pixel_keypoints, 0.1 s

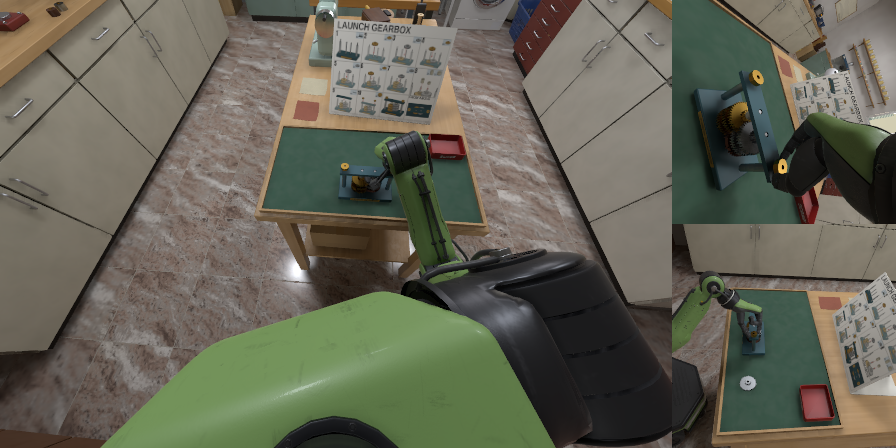R 167 -162 655, 45 26 86, -40 -79 45, 12, tips 15 29 124, 16 66 125, 6 45 63, -10 42 56. Base. Camera 639, 0 -45 -89

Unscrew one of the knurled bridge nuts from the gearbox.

R556370495556424498555408502t500498500i500502500m500500500r500500500 B500500500
